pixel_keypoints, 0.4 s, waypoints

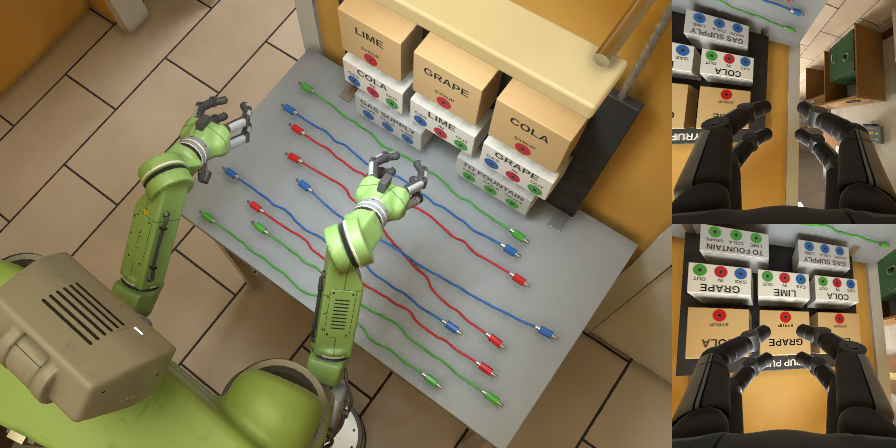R 127 -102 1271, 42 -54 73, -89 -38 23, 28, tips 18 -22 147, 18 22 147, -18 22 147, -18 -22 147. L -205 -222 1349, 34 -57 75, -94 -29 21, 28, tips 18 22 146, 18 -22 147, -18 -22 146, -18 22 146. Base. Camera 1571, -9 -36 -93

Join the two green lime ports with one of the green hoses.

R543499577575456573557445571i500500500m500500500r500500500 L381412573396364569419374568t500500500i500500500m500500500r500500500
